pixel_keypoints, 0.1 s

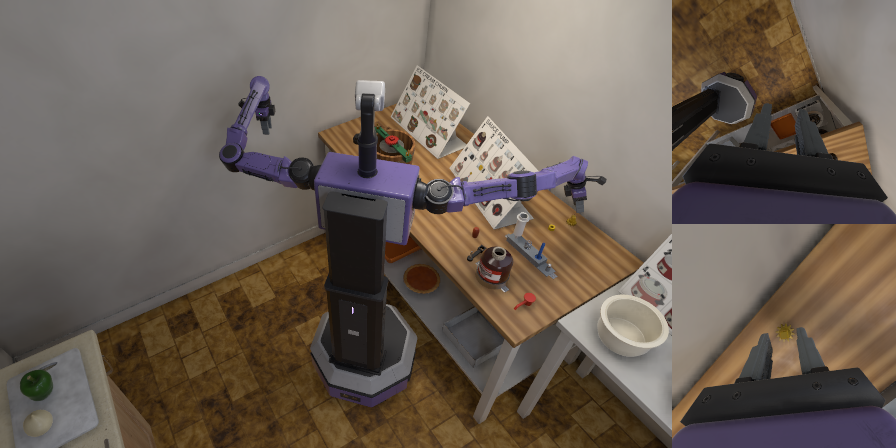R 992 -74 1981, 38 67 64, -12 72 -68, 36. L -301 -417 2119, 4 69 73, 12 -72 68, 35. Base. Camera 2335, -4 -69 -73

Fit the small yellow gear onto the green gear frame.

R738440500 L427321500 B500500500
